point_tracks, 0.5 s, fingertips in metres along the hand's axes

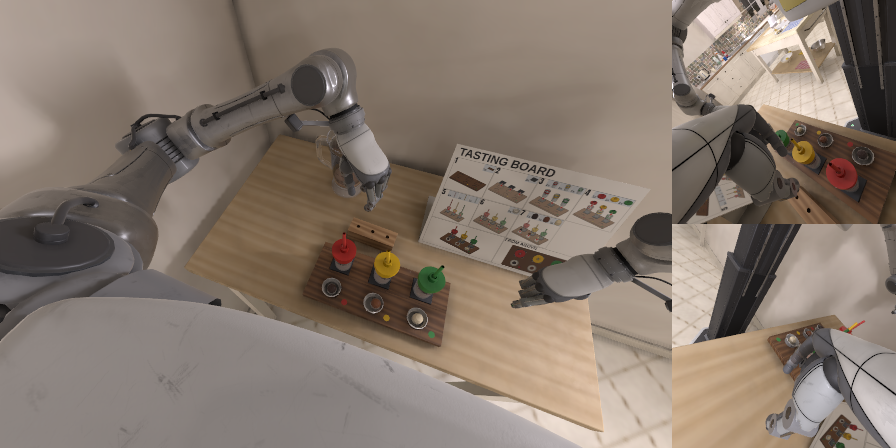R 439 172 589, 0 52 85, -99 14 -8, 40, tips 12 12 134, 16 90 136, 7 47 80, -11 44 71. L 49 -54 558, 1 52 85, -64 -65 40, 20, tips 14 -25 134, 16 -76 136, 7 -47 80, -11 -44 72. Base. Head 21 58. Camera 726, 0 -52 -85
0: (574.0, 282.6, 0.487)
1: (545.1, 298.4, 0.591)
2: (519.9, 302.7, 0.586)
3 thumb: (0.012, 0.012, 0.134)
4 index: (0.016, 0.090, 0.136)
5 middle: (0.007, 0.047, 0.080)
6 ring: (-0.011, 0.044, 0.071)
10: (363.2, 154.9, 0.455)
11: (352.1, 191.4, 0.566)
12: (364.9, 203.0, 0.550)
13 thumb: (0.014, -0.025, 0.134)
14 index: (0.016, -0.076, 0.136)
15 middle: (0.007, -0.047, 0.080)
16 ring: (-0.011, -0.044, 0.072)
base: (0.000, 0.000, 0.000)
head: (0.361, 1.017)

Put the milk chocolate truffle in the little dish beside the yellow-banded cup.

0: (573.9, 282.5, 0.487)
1: (545.0, 298.3, 0.591)
2: (519.9, 302.7, 0.586)
5 middle: (0.007, 0.047, 0.079)
10: (351.1, 119.4, 0.467)
11: (342.2, 162.0, 0.577)
12: (354.5, 172.5, 0.561)
14 index: (0.016, -0.076, 0.135)
16 ring: (-0.011, -0.044, 0.071)
head: (0.359, 1.015)
